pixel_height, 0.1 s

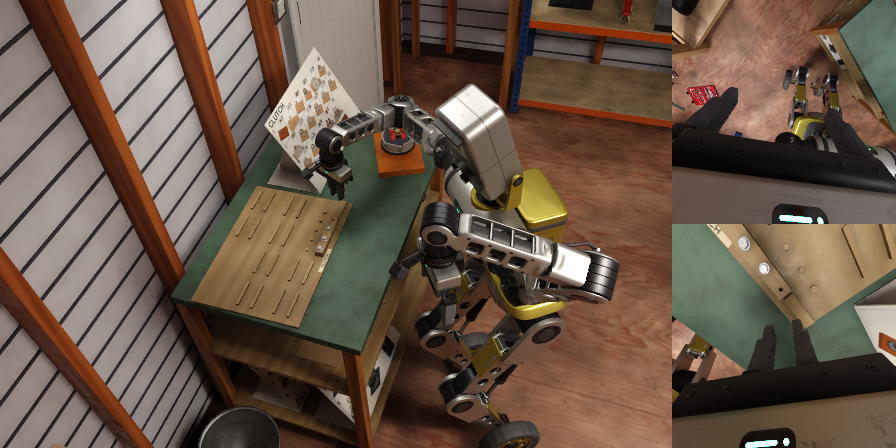R -136 1403 1362, 1 100 -1, -70 1 71, 22. L 93 1060 738, 0 100 0, -24 0 97, 110. Base. Camera 1527, -7 75 66, 100 10 0

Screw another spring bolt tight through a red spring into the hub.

R330203113500450500500 L436293466 B500500500
